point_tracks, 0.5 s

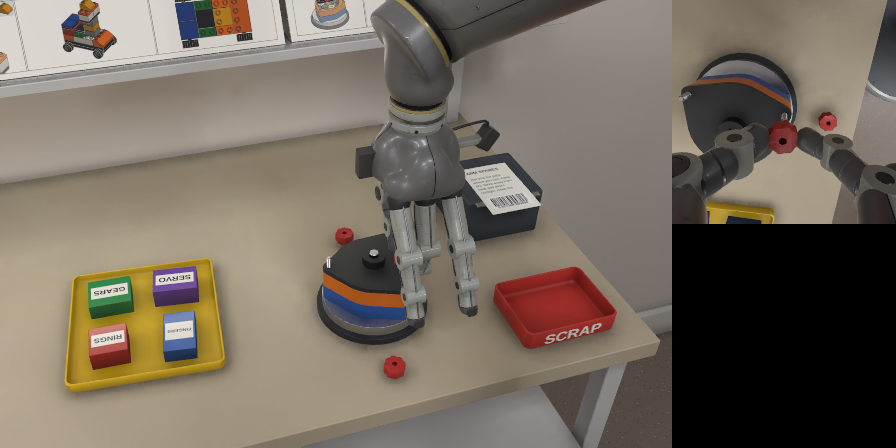R 83 31 904, 0 79 61, 32 58 -75, 20, tips 0 -24 175, 30 105 172, 0 20 178, -30 100 174. Base. Camera 1514, 0 -79 -61
0: (411.6, 164.8, 0.831)
1: (398.6, 239.0, 0.919)
2: (411.7, 259.5, 0.889)
3: (0.000, -0.024, 0.175)
4: (0.030, 0.105, 0.172)
5: (0.000, 0.020, 0.178)
6: (-0.030, 0.100, 0.174)
base: (0.000, 0.000, 0.000)

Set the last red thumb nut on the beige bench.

0: (437.4, 171.7, 0.813)
1: (426.7, 250.2, 0.896)
2: (430.4, 264.4, 0.876)
3: (0.000, -0.018, 0.173)
4: (0.030, 0.099, 0.175)
5: (0.000, 0.011, 0.175)
6: (-0.030, 0.100, 0.175)
